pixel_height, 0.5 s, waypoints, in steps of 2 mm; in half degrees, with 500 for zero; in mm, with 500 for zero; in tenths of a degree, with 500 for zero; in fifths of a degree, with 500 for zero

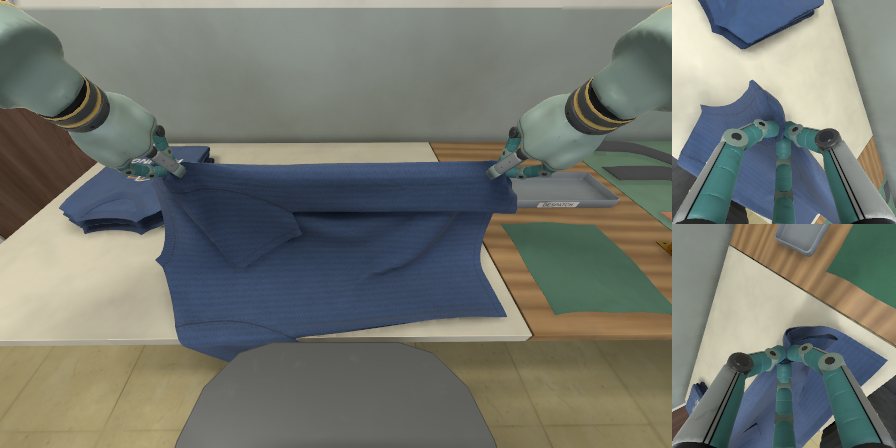R 287 241 378, 0 83 56, 0 56 -83, 4, tips 0 -5 146, 7 7 146, -12 7 144. L -286 241 382, 0 83 56, 1 -56 83, 4, tips 0 5 146, 8 -9 147, -10 -7 142. Base. Head 0 45. Camera 1285, 0 71 71, 100 0 0

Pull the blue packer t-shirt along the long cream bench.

R453170465492500500519t500525483i471481475m525486482 L219170465493500499517t500475483i471521474m519512486 B500500500 E499500
